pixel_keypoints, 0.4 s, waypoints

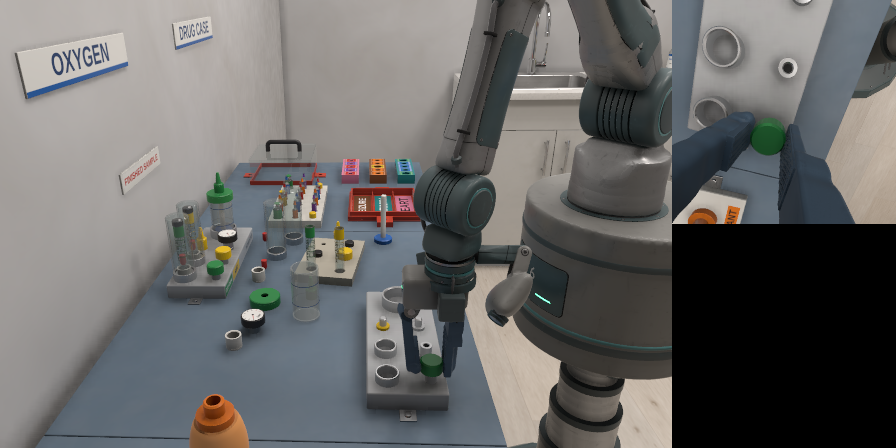R 150 197 772, 2 91 41, 100 0 -6, 30. Base. Camera 549, -2 -92 -40

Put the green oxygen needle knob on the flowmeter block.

R605604489590702510612729466 B500500500
